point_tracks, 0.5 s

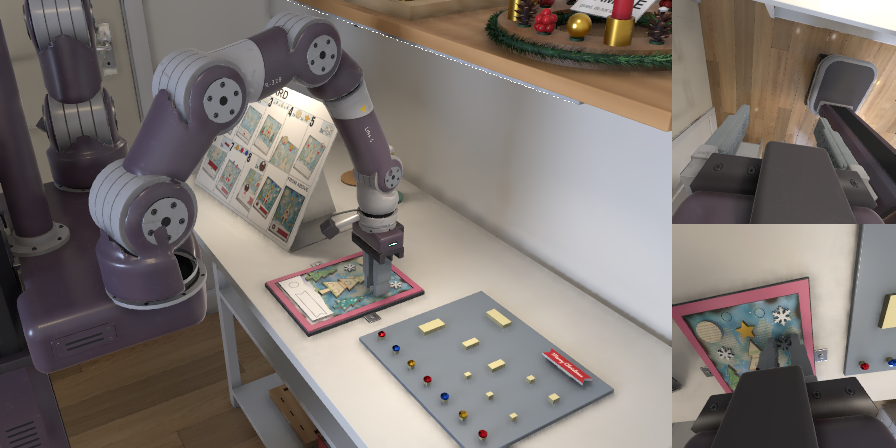R 73 108 1226, 2 87 48, 49 41 -77, 21. L -503 -109 1453, 3 88 48, 49 40 -77, 94. Base. Camera 1495, -3 -88 -48
0: (376.4, 224.6, 1.168)
1: (369.7, 277.4, 1.242)
2: (381.8, 288.3, 1.211)
10: (87.9, 118.7, 1.396)
11: (105.5, 181.6, 1.409)
12: (93.5, 163.3, 1.497)
base: (0.000, 0.000, 0.000)

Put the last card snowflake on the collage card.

0: (376.2, 227.3, 1.170)
1: (367.3, 277.9, 1.249)
2: (383.9, 292.8, 1.207)
